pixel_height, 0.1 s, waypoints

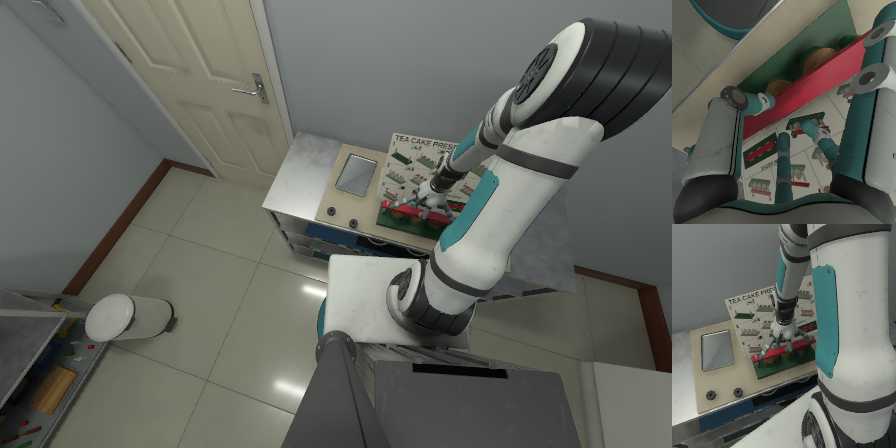R 336 770 411, 0 100 0, 29 0 96, 47, tips 0 -31 147, 112 -37 130, 18 25 147, -19 25 147, -112 -36 130. Base. Camera 920, 0 91 40, 100 0 0

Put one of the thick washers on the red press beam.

R423204165500499500501t500500500i501500500m501500500r500500500l499500500 B500499500
